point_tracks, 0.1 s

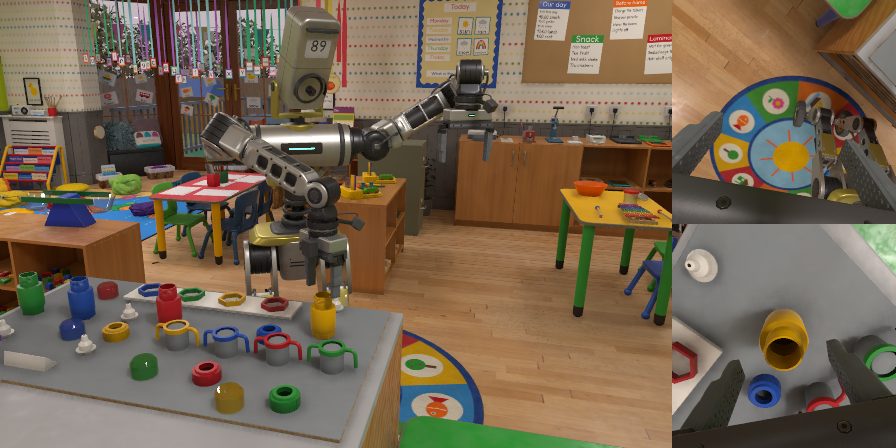R -29 135 1162, 0 96 27, 62 21 -75, 78. L 329 -172 1360, 0 96 27, -98 6 -20, 110. Base. Camera 571, 0 -96 -27
0: (321.6, 232.0, 1.130)
1: (308.7, 278.0, 1.199)
2: (335.7, 291.5, 1.125)
10: (466.5, 108.1, 1.328)
11: (439.6, 156.7, 1.347)
12: (486.6, 155.2, 1.373)
base: (0.000, 0.000, 0.000)

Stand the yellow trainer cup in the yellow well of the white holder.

0: (321.6, 236.5, 1.133)
1: (308.7, 282.2, 1.202)
2: (335.8, 295.8, 1.128)
10: (466.5, 108.1, 1.327)
11: (439.5, 156.7, 1.346)
12: (486.6, 155.2, 1.373)
